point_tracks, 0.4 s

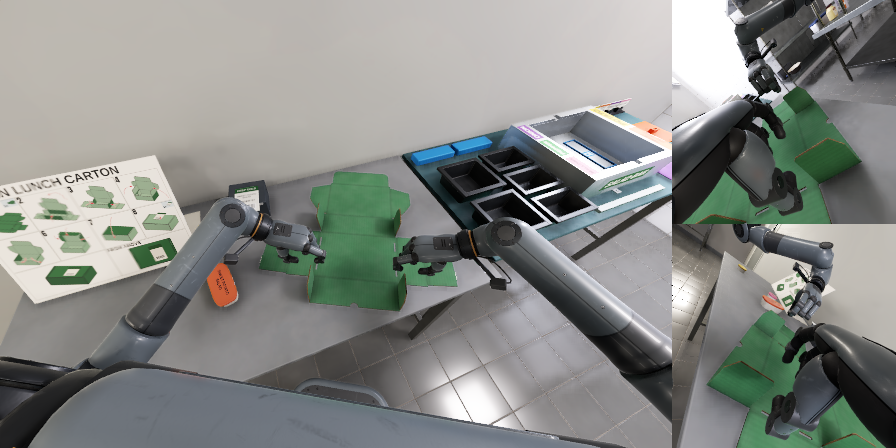R 183 115 612, -30 55 78, -94 -30 -15, 27, tips 17 16 107, 27 76 108, 6 44 75, -13 40 66. L -72 94 627, 30 61 74, -95 15 26, 28, tips 17 -16 108, 27 -76 109, 6 -44 75, -13 -41 67. Base. Head 8 52. Camera 1445, 0 -61 -79
0: (437.5, 245.6, 0.519)
1: (416.0, 270.9, 0.616)
2: (399.2, 265.8, 0.609)
3: (0.017, 0.016, 0.107)
4: (0.027, 0.076, 0.108)
5: (0.006, 0.044, 0.075)
6: (-0.013, 0.040, 0.066)
10: (286.3, 232.5, 0.538)
11: (298.5, 260.3, 0.633)
12: (315.6, 258.1, 0.621)
13: (0.017, -0.016, 0.108)
14: (0.027, -0.076, 0.109)
15: (0.006, -0.044, 0.075)
16: (-0.013, -0.041, 0.067)
base: (0.000, 0.000, 0.000)
head: (0.141, 0.909)

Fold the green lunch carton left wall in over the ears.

0: (459.8, 242.3, 0.564)
1: (439.9, 267.0, 0.661)
2: (423.7, 262.6, 0.657)
4: (0.026, 0.076, 0.108)
10: (264.1, 226.0, 0.592)
11: (275.7, 252.7, 0.687)
12: (291.6, 250.9, 0.678)
13: (0.018, -0.016, 0.108)
14: (0.026, -0.076, 0.108)
16: (-0.013, -0.040, 0.066)
